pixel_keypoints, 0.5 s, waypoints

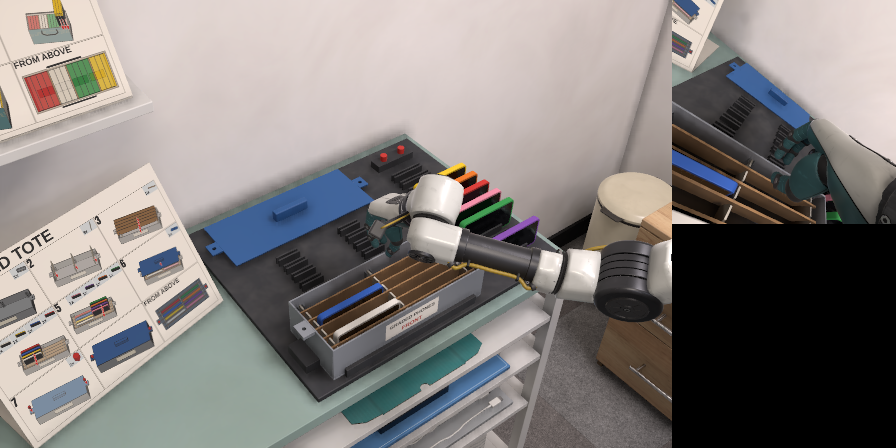R 89 38 1416, -1 69 73, -55 -61 57, 17, tips 15 31 124, 24 63 126, 6 63 126, -10 40 66, -21 39 59. Base. Camera 1106, -1 -75 -67

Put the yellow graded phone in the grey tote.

R617367592605448581595431581t500501500i500500500m500500500r500500500l500500499 B500500500
